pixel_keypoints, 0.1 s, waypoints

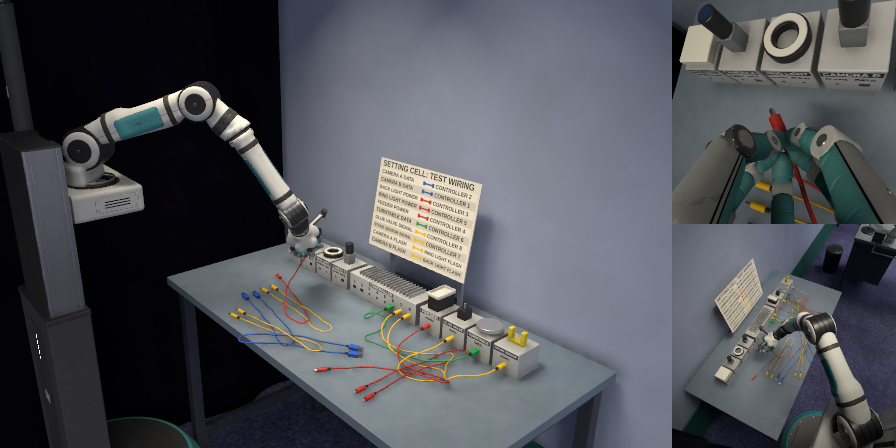R -90 86 2044, 13 47 87, -14 88 -45, 6, tips 0 -10 146, 10 -3 147, 8 9 146, -8 8 146, -11 -4 146. Base. Camera 1748, 0 -94 -34

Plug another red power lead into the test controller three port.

R476528470491549467490556470t500505497i493502496m494496497r506495496l508503496 B499500500
